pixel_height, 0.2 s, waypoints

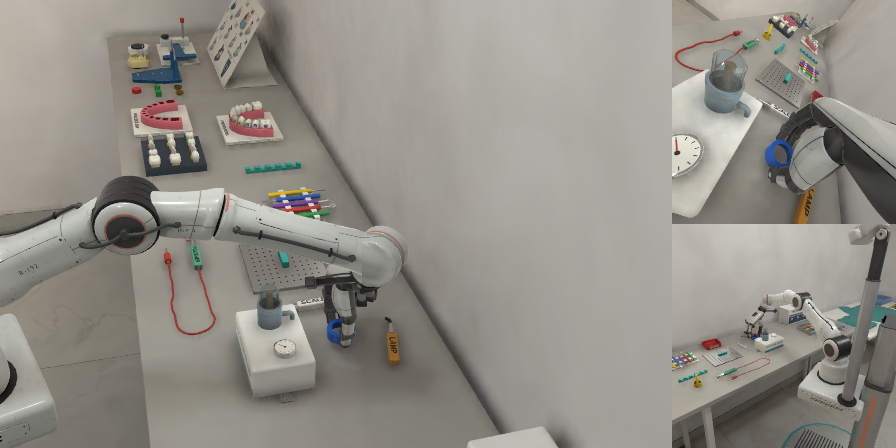R 44 984 1213, -1 100 0, -21 0 98, 48, tips 21 30 177, 34 100 178, 9 100 178, -14 61 79, -31 59 72. Base. Camera 1028, 2 52 85, 100 -3 0

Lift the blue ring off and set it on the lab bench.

R340331030500500499485t503537489i497479495m499482494r500500500l501500501 B500500500
